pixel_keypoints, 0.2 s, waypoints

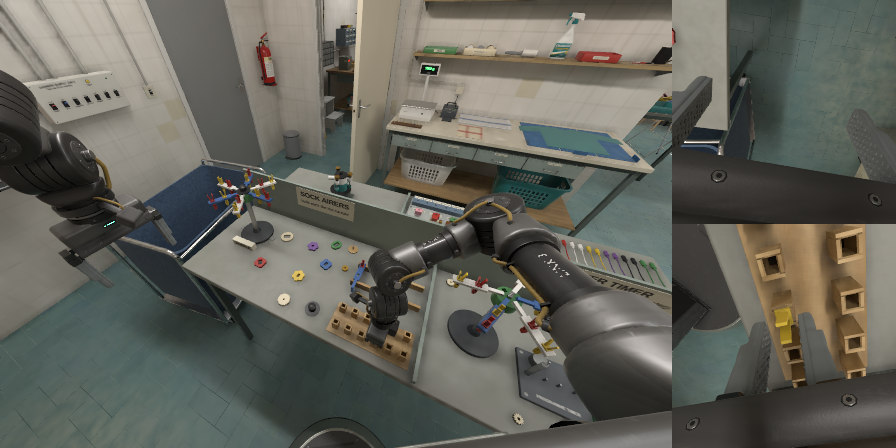R 118 329 659, 0 73 68, 43 -62 66, 24. L -391 69 448, 0 73 68, -51 59 -63, 110. Base. Camera 1627, 0 -73 -69

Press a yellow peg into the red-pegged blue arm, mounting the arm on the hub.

R544641514535678513540656512 L261481501 B500500500
